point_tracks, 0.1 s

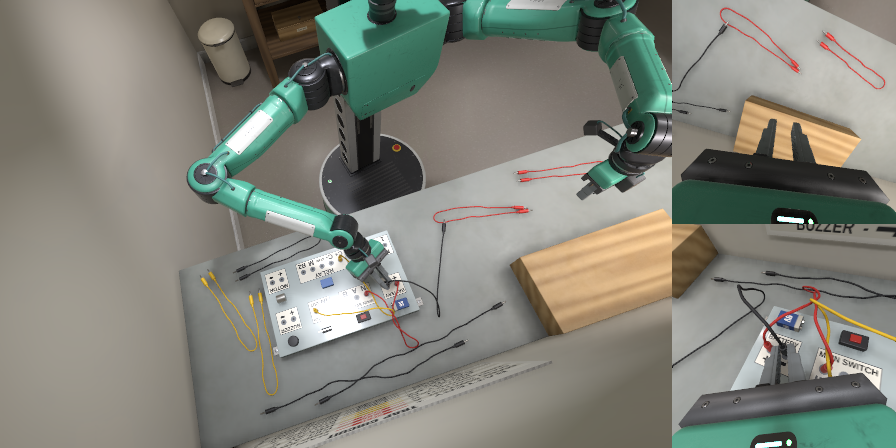R 141 165 957, 59 70 41, -67 70 -23, 11. L 583 -76 774, 10 38 92, 88 -46 10, 22. Base. Camera 1033, -10 -38 -92
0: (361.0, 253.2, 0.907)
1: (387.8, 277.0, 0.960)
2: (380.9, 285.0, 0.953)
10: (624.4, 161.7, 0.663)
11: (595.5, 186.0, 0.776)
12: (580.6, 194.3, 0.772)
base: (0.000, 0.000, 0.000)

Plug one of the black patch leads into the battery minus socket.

0: (361.2, 254.4, 0.917)
1: (386.6, 279.3, 0.969)
2: (382.1, 284.4, 0.964)
10: (624.4, 161.7, 0.663)
11: (595.5, 186.1, 0.776)
12: (580.6, 194.3, 0.772)
